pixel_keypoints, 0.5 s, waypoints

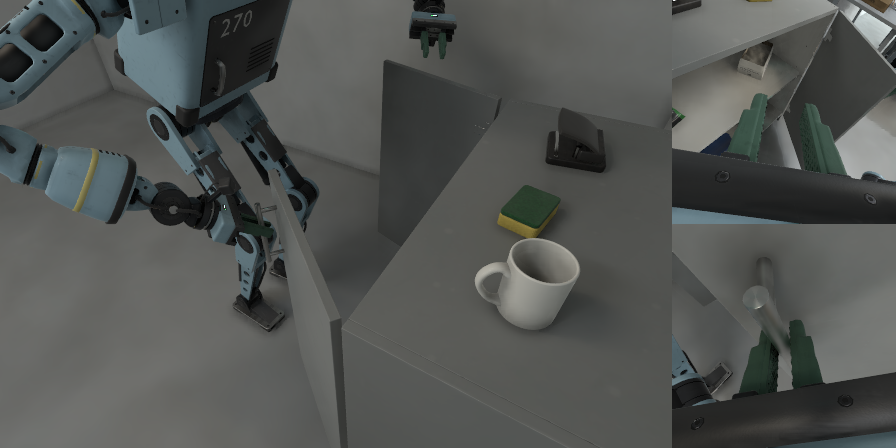R -151 10 888, 76 23 60, 37 61 -70, 12. L 241 -422 1016, -6 88 -48, -100 -7 -2, 30. Camera 1275, -4 -75 -66

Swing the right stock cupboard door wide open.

R325530429381536444384546454 L594243431595303438613305452
